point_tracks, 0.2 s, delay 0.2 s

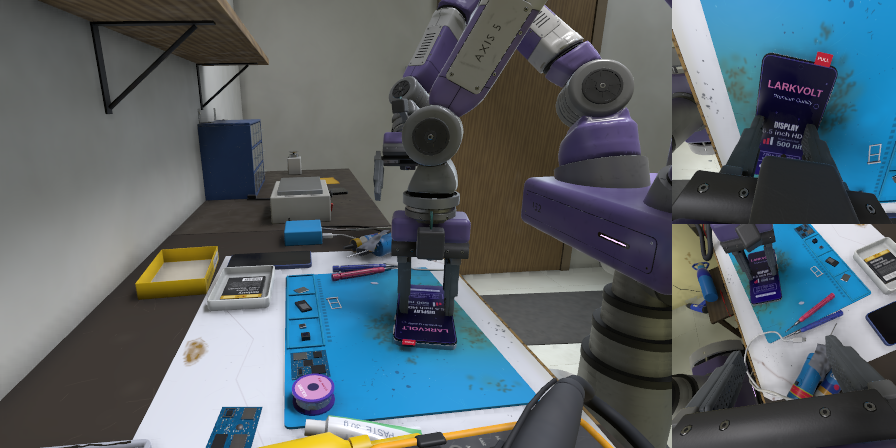R 130 -59 764, -11 90 -42, -98 -3 19, 94. L 123 106 560, 2 96 28, -98 -3 17, 48. Camera 284, -2 -96 -28
0: (407.6, 138.8, 0.815)
1: (436.9, 191.9, 0.753)
2: (374.6, 190.9, 0.775)
10: (429.0, 215.8, 0.527)
11: (400.1, 299.7, 0.566)
12: (451.2, 302.7, 0.554)

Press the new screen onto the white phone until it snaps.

0: (407.3, 139.0, 0.815)
1: (436.7, 192.2, 0.754)
2: (374.4, 191.2, 0.775)
10: (430.0, 202.0, 0.523)
11: (386.6, 286.8, 0.565)
12: (468.4, 290.4, 0.547)
